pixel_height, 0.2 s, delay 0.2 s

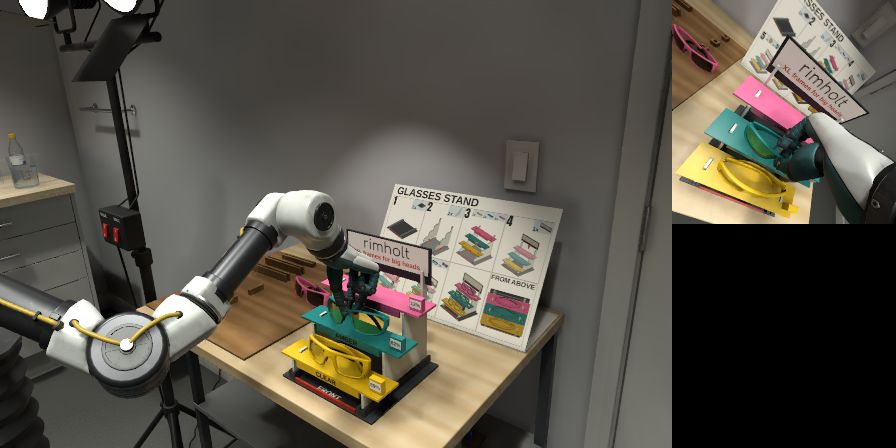R 2 428 815, -3 100 -5, 70 6 71, 2, tips 15 37 125, 24 53 126, 6 55 125, -10 42 58, -22 41 52. Base. Camera 582, -2 31 95, 100 5 0

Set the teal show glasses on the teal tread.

R351310141500498503498t501508497i499495498m500497498r500499500l500500500 B500500500
